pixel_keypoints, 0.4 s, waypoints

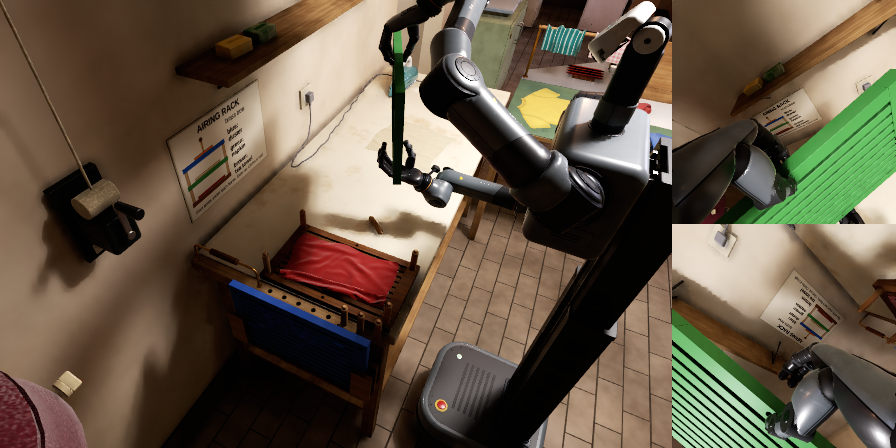R 181 -237 1296, -28 -73 -62, -94 10 32, 50, tips 17 14 124, 27 80 125, 6 80 125, -16 80 121. L 162 -438 1109, 0 72 69, 98 12 -13, 15, tips 17 -30 123, 25 -62 125, 6 -61 125, -14 -60 121. Base. Camera 1885, 0 -72 -69

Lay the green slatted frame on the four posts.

R566419486571368484546375487t500500500i500500500m500500500r500500500 L566174499564249500557248498t503474490i499517493m500507497r500501500 B500500500
